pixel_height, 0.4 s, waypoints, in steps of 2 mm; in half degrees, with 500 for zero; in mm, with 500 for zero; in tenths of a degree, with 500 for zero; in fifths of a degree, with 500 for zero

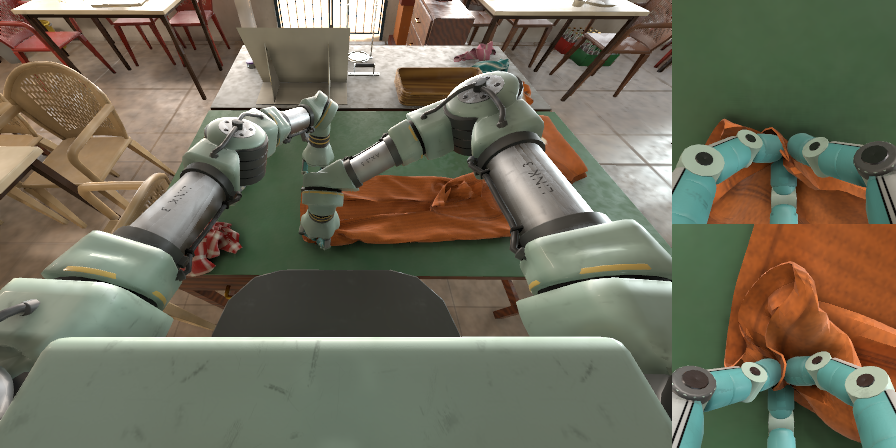R -49 571 305, -10 99 9, 99 11 -3, 2, tips 0 -10 144, 9 3 143, -8 2 143. L -64 571 524, -10 99 -8, 47 12 88, 3, tips 0 12 144, 8 -4 144, -7 -4 143. Base. Head 0 58. Camera 1387, 0 85 53, 100 0 0

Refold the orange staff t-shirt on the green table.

R331214472500500500522t500523484i470485474m529485474 L325149472510501496524t500475483i469517471m530517473 B500499500 E499499
